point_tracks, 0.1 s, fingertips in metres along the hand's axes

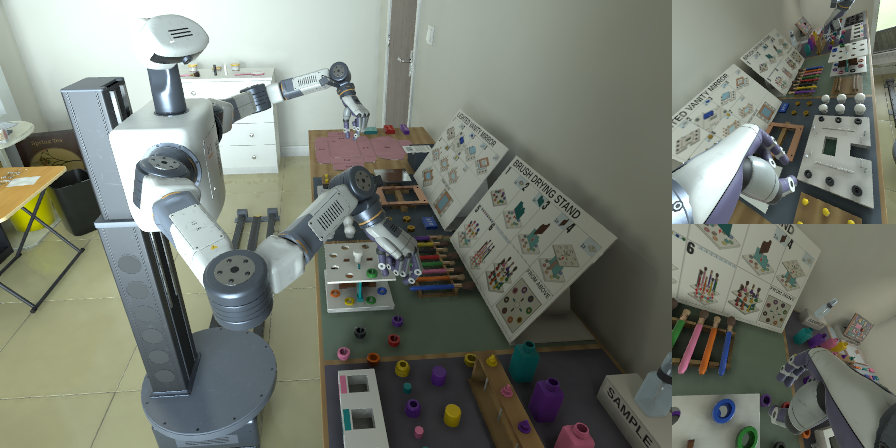R 132 109 913, 0 86 50, 90 22 -37, 34, tips 15 23 124, 24 71 125, 7 71 126, -10 41 64, -22 40 58. L 55 -312 1479, -13 92 37, -72 -34 60, 8, tips 15 -30 125, 16 -63 125, 6 -44 75, -10 -40 66, -22 -39 59. Base. Camera 680, -1 -86 -51
0: (399.7, 225.4, 0.853)
1: (383.9, 269.6, 0.923)
2: (407.4, 276.0, 0.903)
3 thumb: (0.015, 0.023, 0.124)
4 index: (0.024, 0.071, 0.125)
5 middle: (0.007, 0.071, 0.126)
6 ring: (-0.010, 0.041, 0.064)
7 little: (-0.022, 0.040, 0.058)
10: (355.8, 100.0, 1.436)
11: (347.6, 134.0, 1.488)
12: (353.6, 135.7, 1.471)
13 thumb: (0.015, -0.030, 0.125)
14 index: (0.016, -0.063, 0.125)
15 middle: (0.006, -0.044, 0.075)
16 ring: (-0.010, -0.040, 0.066)
17 little: (-0.022, -0.039, 0.059)
base: (0.000, 0.000, 0.000)

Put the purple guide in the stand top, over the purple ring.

0: (402.4, 243.7, 0.850)
1: (386.4, 286.6, 0.921)
2: (410.2, 293.4, 0.900)
3 thumb: (0.015, 0.022, 0.124)
4 index: (0.023, 0.071, 0.126)
5 middle: (0.007, 0.071, 0.125)
6 ring: (-0.010, 0.040, 0.066)
7 little: (-0.022, 0.040, 0.059)
10: (355.9, 100.1, 1.436)
11: (347.7, 134.0, 1.489)
12: (353.7, 135.8, 1.472)
14 index: (0.015, -0.064, 0.126)
17 little: (-0.021, -0.039, 0.058)
